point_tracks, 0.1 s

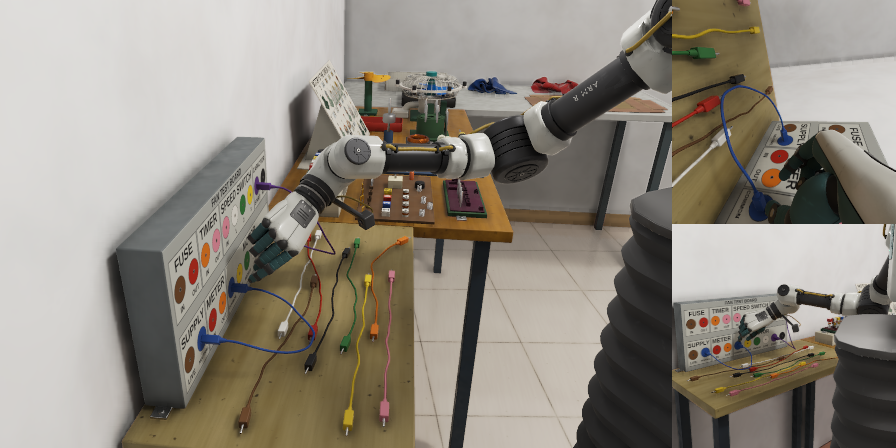R -129 76 889, -71 66 27, -3 35 -94, 14, tips 16 26 124, 15 67 125, 7 43 69, -10 41 61, -22 40 56. Base. Camera 532, 0 -91 -42
0: (307.2, 221.5, 0.857)
1: (258.4, 265.2, 0.905)
2: (255.0, 273.9, 0.874)
3: (0.016, 0.026, 0.124)
4: (0.015, 0.067, 0.125)
5: (0.007, 0.043, 0.069)
6: (-0.010, 0.041, 0.061)
7: (-0.022, 0.040, 0.056)
base: (0.000, 0.000, 0.000)

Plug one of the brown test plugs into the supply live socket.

0: (309.4, 212.7, 0.835)
1: (266.5, 263.8, 0.886)
2: (260.8, 270.3, 0.855)
3: (0.015, 0.027, 0.124)
4: (0.015, 0.066, 0.125)
5: (0.007, 0.043, 0.072)
6: (-0.010, 0.041, 0.062)
7: (-0.022, 0.040, 0.058)
